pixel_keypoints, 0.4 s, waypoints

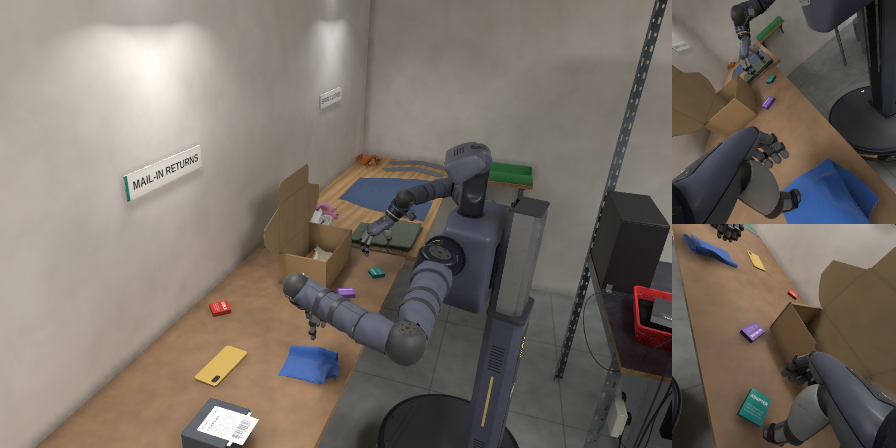R 156 102 1834, -3 91 41, -95 10 -28, 70, tips 15 4 125, 21 89 126, 4 89 126, -13 90 121, -27 90 108. L -53 299 1381, -2 91 41, -33 38 -86, 45, tips 15 -17 124, 21 -77 125, 4 -77 125, -12 -77 122, -27 -80 109. Base. Camera 1742, 3 -91 -41

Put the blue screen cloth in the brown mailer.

R542496500t500500500i500500500m500500500r500500500l500500500 L481636531476696533484678527t500499500i500501500m500501500r500501500l500501500 B500500500
